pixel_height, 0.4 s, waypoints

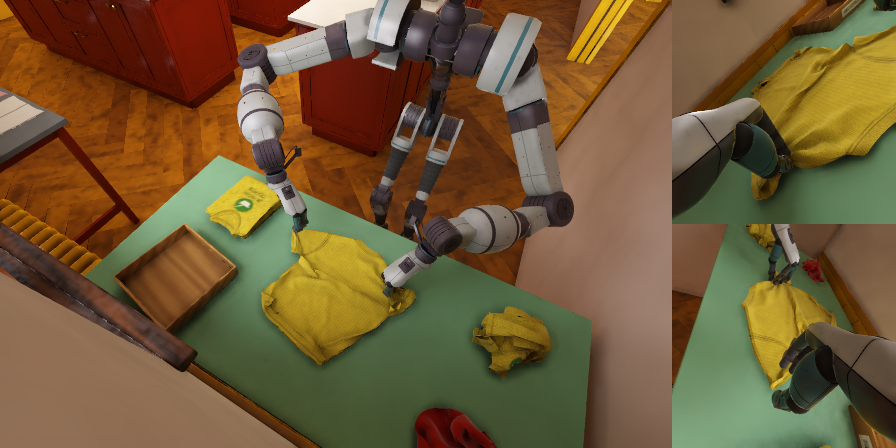R -122 900 656, -7 99 9, 52 12 -85, 42, tips 21 27 154, 30 90 154, 6 90 155. L 204 952 429, 0 100 -1, 81 1 59, 0, tips 19 -44 154, 26 -63 155, 6 -63 154. Base. Camera 974, 2 82 58, 100 -2 0

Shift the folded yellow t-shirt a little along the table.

R316224070487555495498t500500499i500498500m500499500 L391286019500500500500t505474491i503516494m500507496 B500500500
